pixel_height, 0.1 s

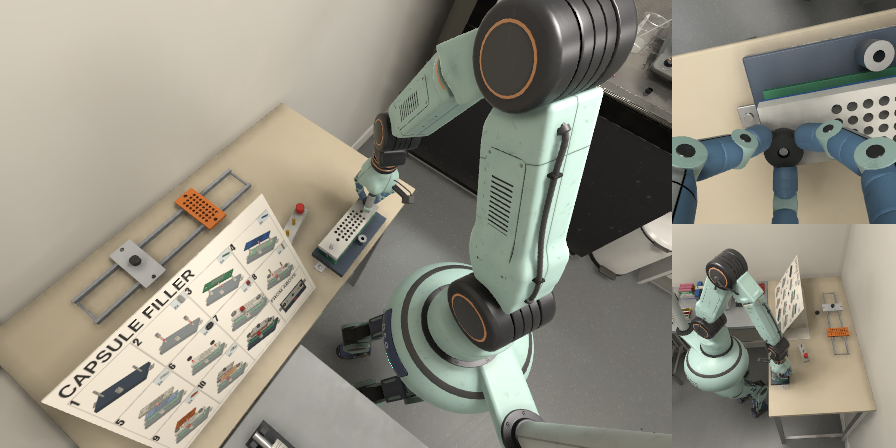R 180 733 473, 0 100 0, -98 0 -22, 20, tips 0 -18 146, 16 8 147, -16 10 146. Base. Camera 812, 11 87 47, 99 -13 0

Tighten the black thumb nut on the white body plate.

R368199079500556500485t500508496i488495494m510491494 B500500500
